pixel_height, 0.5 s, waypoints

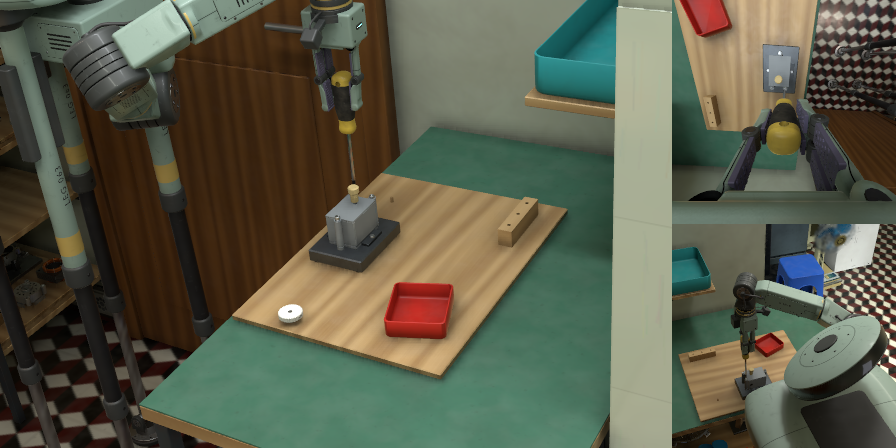R -74 741 1592, 0 100 0, -88 0 47, 31. Base. Camera 1008, -6 52 85, 99 11 0

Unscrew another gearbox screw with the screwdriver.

R342096266500514500469 B500500500
